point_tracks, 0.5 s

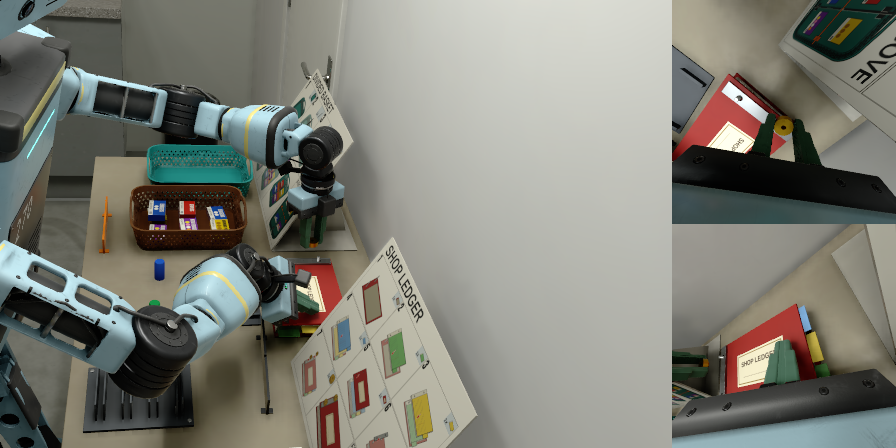R -46 156 1545, 58 38 72, 9 85 -52, 0. L -50 31 1712, -10 86 50, 76 -25 60, 25. Base. Camera 965, 11 -86 -50
0: (269.3, 285.6, 1.459)
1: (310.0, 301.6, 1.551)
2: (310.7, 311.3, 1.540)
10: (315.9, 186.9, 1.652)
11: (319.1, 235.4, 1.725)
12: (302.2, 241.1, 1.698)
base: (0.000, 0.000, 0.000)

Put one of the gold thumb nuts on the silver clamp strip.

0: (269.3, 285.6, 1.459)
1: (310.0, 301.6, 1.550)
2: (310.7, 311.3, 1.540)
10: (320.5, 191.9, 1.643)
11: (318.8, 242.0, 1.708)
12: (311.2, 244.6, 1.696)
